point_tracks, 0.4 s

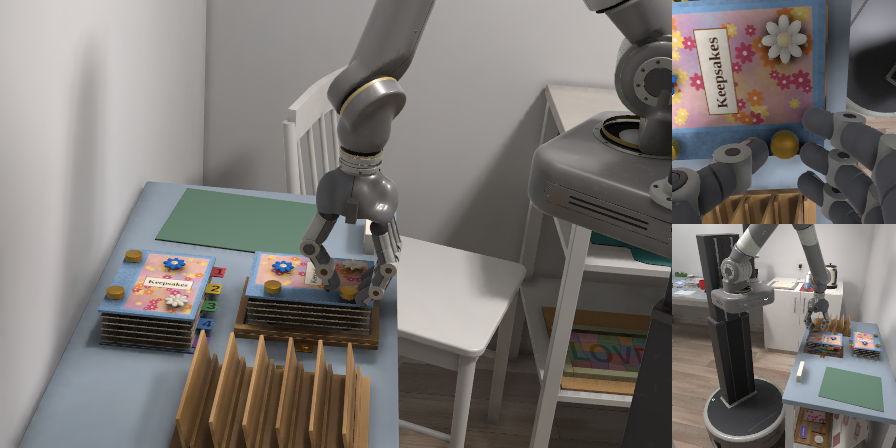R 19 79 1556, -8 89 45, 99 13 -10, 25, tips 0 -25 176, 30 23 178, 0 24 178, -30 24 178. Base. Camera 866, 7 -89 -45
0: (355.6, 202.9, 1.502)
1: (332.8, 275.9, 1.558)
2: (364.1, 280.3, 1.554)
3: (0.000, -0.025, 0.176)
4: (0.030, 0.023, 0.178)
5: (0.000, 0.024, 0.178)
6: (-0.030, 0.024, 0.178)
base: (0.000, 0.000, 0.000)

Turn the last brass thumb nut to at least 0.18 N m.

0: (355.2, 206.8, 1.505)
1: (335.9, 284.0, 1.550)
2: (360.2, 279.4, 1.567)
3: (0.000, -0.021, 0.176)
4: (0.030, 0.019, 0.178)
5: (0.000, 0.020, 0.178)
6: (-0.030, 0.020, 0.178)
